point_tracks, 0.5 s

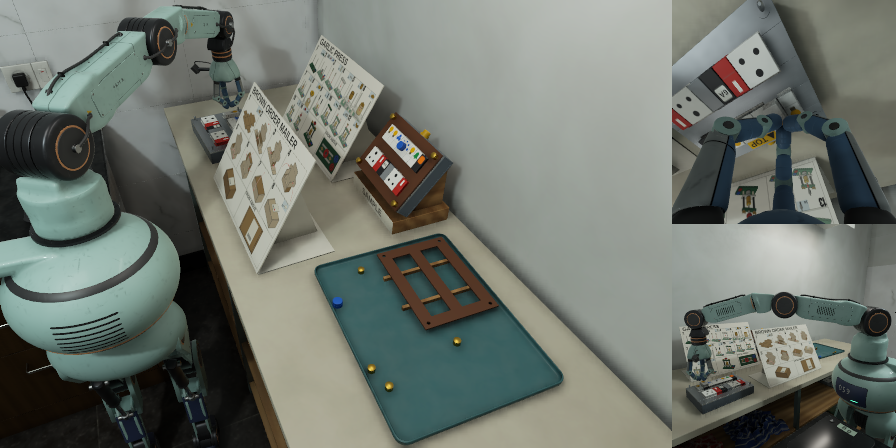R -344 -385 1566, 0 77 64, 55 -53 64, 1, tips 0 -11 142, 7 3 140, -7 3 140. Base. Camera 792, 0 -77 -64
0: (222.9, 67.0, 1.489)
1: (225.9, 104.6, 1.559)
2: (230.5, 102.2, 1.572)
3: (0.000, -0.011, 0.142)
4: (0.007, 0.003, 0.140)
5: (-0.007, 0.003, 0.140)
base: (0.000, 0.000, 0.000)

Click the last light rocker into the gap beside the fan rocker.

0: (223.5, 69.8, 1.495)
1: (223.9, 108.5, 1.557)
2: (233.5, 103.4, 1.586)
3: (0.000, -0.020, 0.146)
4: (0.018, 0.010, 0.146)
5: (-0.018, 0.010, 0.146)
